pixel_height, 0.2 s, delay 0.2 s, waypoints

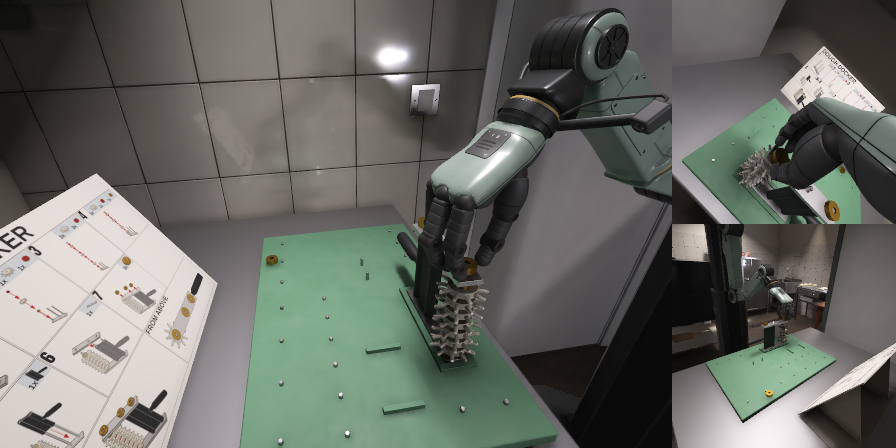R 161 231 336, 1 100 1, -93 1 -38, 28, tips 19 33 149, 31 80 150, 8 80 150, -13 48 79. Base. Camera 422, -2 46 89, 100 4 0

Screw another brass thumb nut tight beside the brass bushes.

R468257191499465500501t500500500i500500500m500499501r500500500 B500500500
